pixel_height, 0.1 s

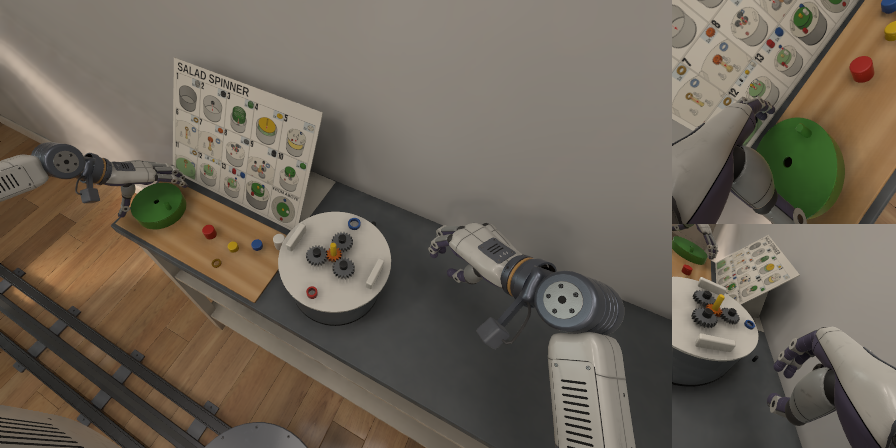R 177 555 289, -18 94 30, -48 -35 81, 27, tips 15 26 124, 24 68 126, 6 68 125, -9 40 66, -21 39 60. L -467 703 546, 0 100 -1, -81 0 -59, 96, tips 15 33 110, 21 -125 111, 4 -126 112, -12 -127 108, -30 -122 87. Base. Camera 753, -2 83 55, 100 2 0

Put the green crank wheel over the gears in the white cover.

R445261198500500500499t500499500i500500500m500500500r500500500l500500500 L158204033500500500500t500500500i500499500m500500499l500500500 B500500500
